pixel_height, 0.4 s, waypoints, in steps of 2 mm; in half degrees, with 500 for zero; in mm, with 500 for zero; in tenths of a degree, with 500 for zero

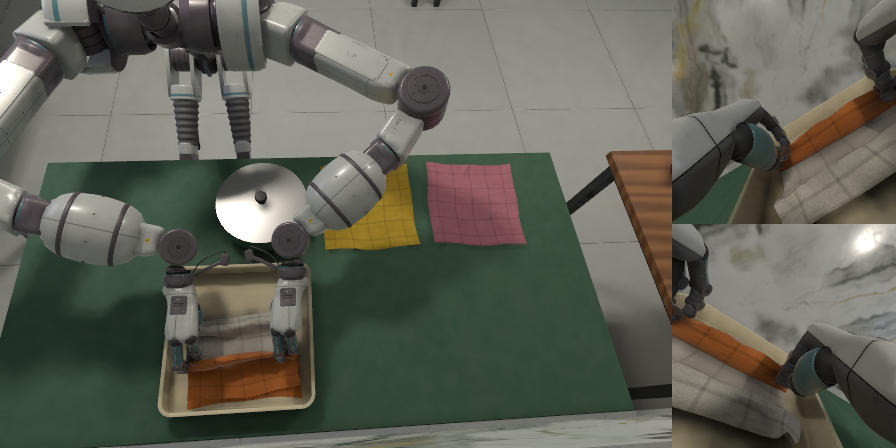R -271 1007 134, 3 85 -52, 5 -53 -85, 0, tips 14 61 150, 28 57 153, 6 80 153. L -64 1006 154, 3 85 -52, -5 53 85, 0, tips 24 -65 149, 30 -84 154, 6 -52 150. Base. Camera 1850, 5 90 42, 100 -5 0

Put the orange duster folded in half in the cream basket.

R193354422500500500502t508485503i501511501m500490501 L285346423500500500505t497521504i499513500m498482504 B500500500
